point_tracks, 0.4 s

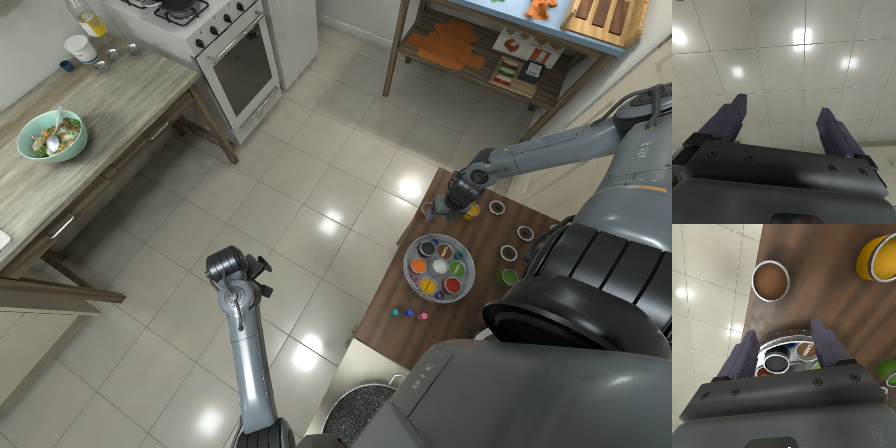R 354 -22 913, -1 36 93, 100 0 1, 70. L -240 166 785, 0 36 93, -69 67 -26, 94. Base. Camera 940, 0 -36 -93
0: (453.4, 200.9, 0.801)
1: (425.4, 216.4, 0.912)
2: (451.8, 216.4, 0.913)
10: (239.5, 271.5, 0.673)
11: (237.8, 293.8, 0.770)
12: (267.8, 265.6, 0.800)
base: (0.000, 0.000, 0.000)

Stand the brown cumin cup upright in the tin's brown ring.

0: (444.8, 188.0, 0.843)
1: (419.2, 204.3, 0.955)
2: (444.4, 204.3, 0.955)
